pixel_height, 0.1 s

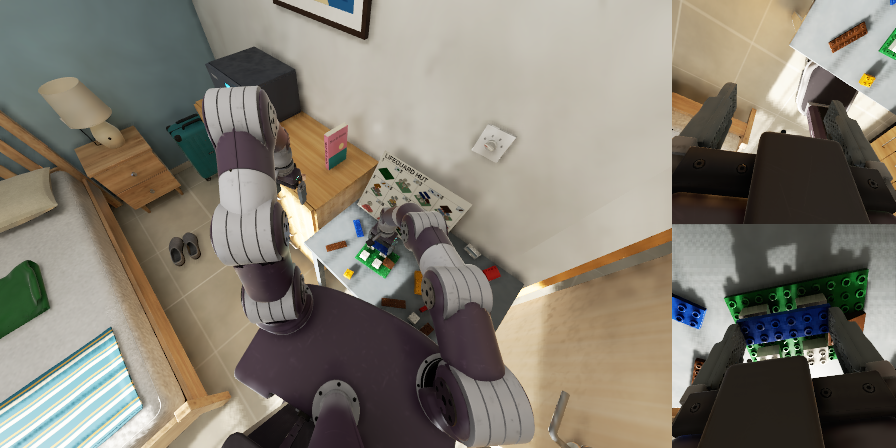R 194 883 444, 0 100 -1, 78 0 -62, 89. L -160 611 504, 0 100 0, 90 0 -43, 94. Base. Camera 935, 0 85 53, 100 0 0

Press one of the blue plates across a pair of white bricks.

R379244050501500500489 L289194325 B500500500
